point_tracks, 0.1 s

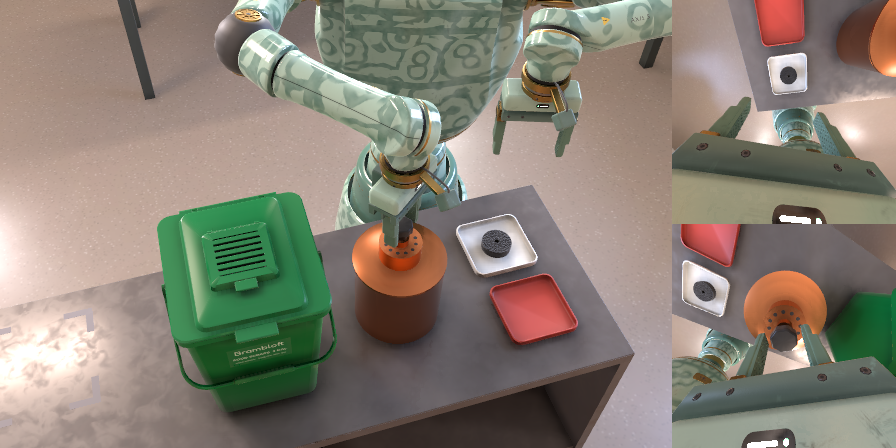R 100 3 1161, 4 62 78, -58 65 -49, 47. L 307 -124 1218, 1 64 77, -100 -5 6, 88. Base. Camera 1131, -2 -64 -77
0: (403.1, 172.0, 1.067)
1: (412.2, 211.2, 1.177)
2: (388.4, 239.7, 1.144)
10: (541.9, 87.3, 1.125)
11: (493.2, 144.1, 1.221)
12: (561.6, 146.8, 1.215)
base: (0.000, 0.000, 0.000)

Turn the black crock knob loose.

0: (403.2, 172.1, 1.066)
1: (407.8, 216.5, 1.170)
2: (393.1, 234.5, 1.150)
10: (542.0, 87.3, 1.125)
11: (493.3, 144.1, 1.221)
12: (561.6, 146.8, 1.215)
